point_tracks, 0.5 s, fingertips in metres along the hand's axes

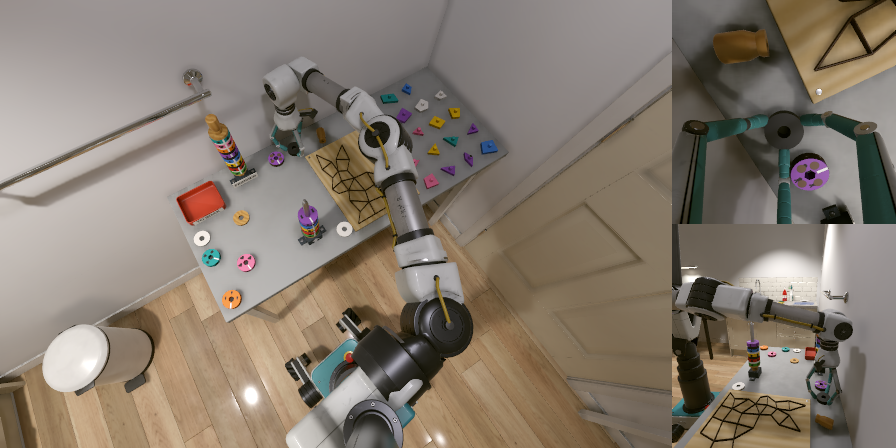R -148 -271 1117, 0 35 94, -42 85 -32, 45, tips 0 -29 199, 25 15 199, -25 15 199. Camera 1721, 0 -36 -93
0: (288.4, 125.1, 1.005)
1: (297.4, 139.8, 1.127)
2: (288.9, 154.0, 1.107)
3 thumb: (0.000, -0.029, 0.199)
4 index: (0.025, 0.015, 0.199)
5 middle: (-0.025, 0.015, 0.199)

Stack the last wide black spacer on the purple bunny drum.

0: (286.8, 116.5, 0.960)
1: (295.3, 134.5, 1.080)
2: (288.6, 145.5, 1.064)
3 thumb: (0.000, -0.012, 0.193)
4 index: (0.002, 0.001, 0.191)
5 middle: (-0.002, 0.002, 0.191)
